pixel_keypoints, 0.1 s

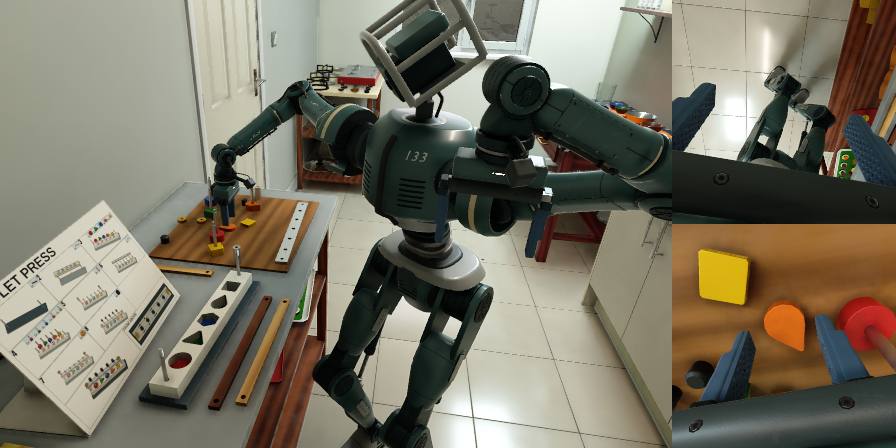R -342 -20 1501, -3 89 46, -11 45 -88, 53. L 205 22 649, -2 88 47, -96 -16 25, 110. Base. Camera 740, 3 -88 -47

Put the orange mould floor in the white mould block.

R390445505 L662399500 B500500500
